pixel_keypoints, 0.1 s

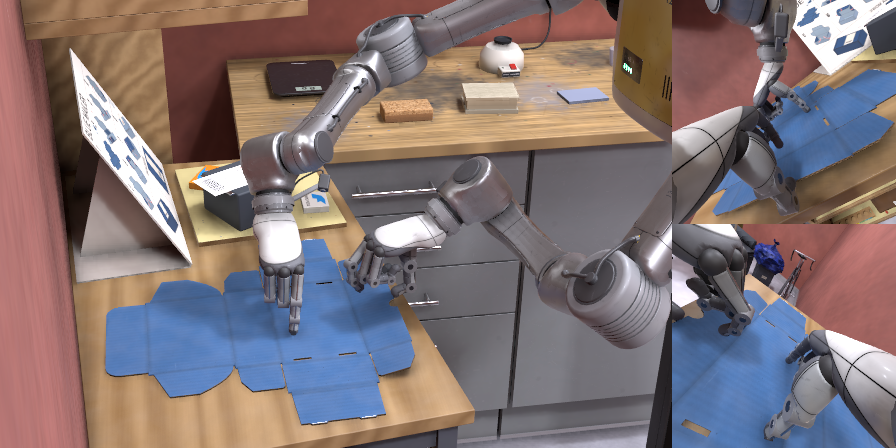R -72 129 1652, 0 88 47, 14 47 -87, 65, tips 10 -5 134, 16 106 136, 7 47 80, -11 44 71. L 61 106 1664, -27 89 37, 91 11 39, 31, tips 14 -16 123, 17 -79 123, 7 -47 80, -11 -43 72. Base. Camera 911, -1 -88 -47

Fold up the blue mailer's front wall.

R452541505451619503456657512t501507501i501500500m500500500r500499500 L555498498544601497524598500t504479495i500500500m500500500r500500500 B500500500
